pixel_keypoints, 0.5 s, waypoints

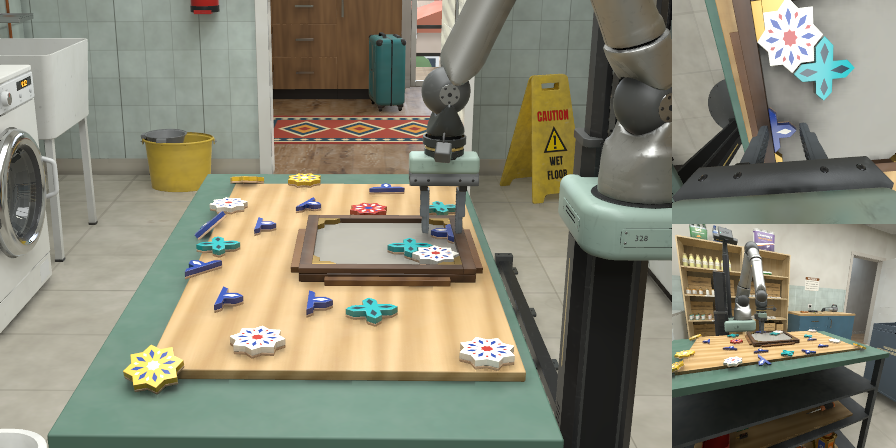R 175 2 1541, 1 95 31, -100 -1 4, 43. Camera 529, -1 -95 -31

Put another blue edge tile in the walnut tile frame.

R522356574540456568504452578
